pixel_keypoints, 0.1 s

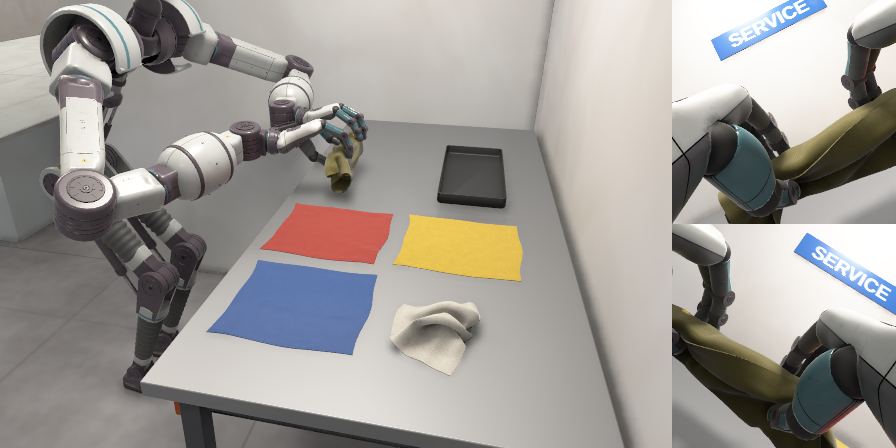R 14 -176 1451, 78 58 23, 63 -70 -34, 26, tips 21 34 153, 29 81 155, 6 80 155. L 52 -237 1571, 71 70 -7, -56 62 55, 26, tips 21 -34 153, 30 -81 155, 5 -81 155. Base. Camera 1435, 0 -90 -44

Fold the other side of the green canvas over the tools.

R465362505501405497507390500t500506499i500494499m500499500 L484337504514380497520368502t501494499i500504499m500502499 B500500500
